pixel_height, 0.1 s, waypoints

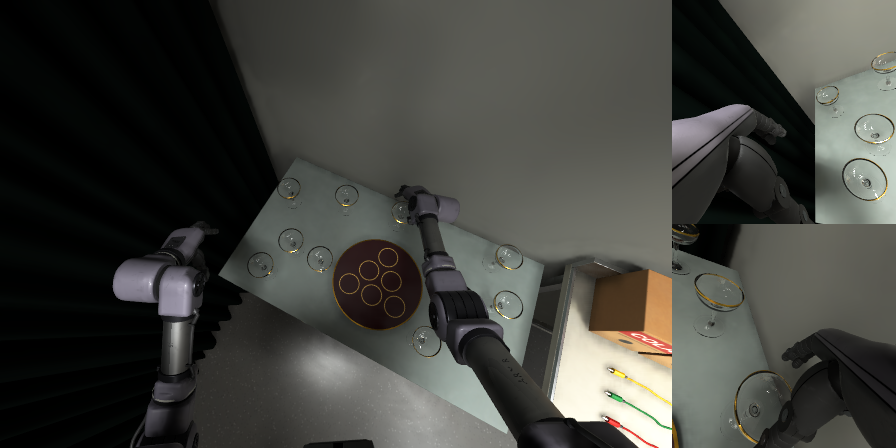R 253 874 404, 0 100 0, -32 0 95, 96, tips 15 -12 123, 26 105 124, 5 106 125, -11 40 66, -27 37 60. L -333 673 185, 0 100 0, 5 0 -100, 96, tips 15 12 123, 26 -105 124, 5 -106 125, -11 -40 66, -27 -37 60. Base. Head -3 69. Camera 1011, 0 93 36, 100 0 0

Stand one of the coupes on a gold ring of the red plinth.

R404209118500501501500t500500500r500500500l500500500 L208251337500501500500t500500500m500500500r500500500l500500500 B500500500 E495500
